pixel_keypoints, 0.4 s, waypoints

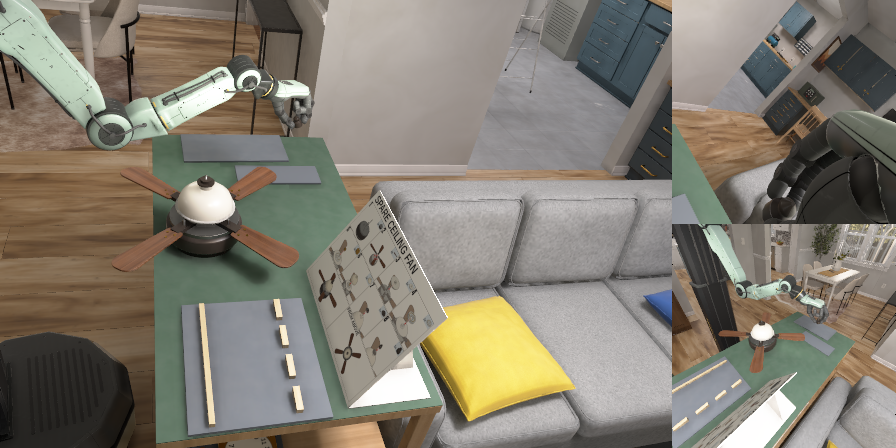R -115 -297 1617, 16 67 73, 72 -58 38, 17, tips 20 39 148, 31 75 150, 8 76 150, -13 52 68. Base. Camera 1014, 16 -78 -60

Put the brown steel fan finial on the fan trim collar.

R408313431420372435426364433t501514496i499493498m501493497r500499500 B500500500
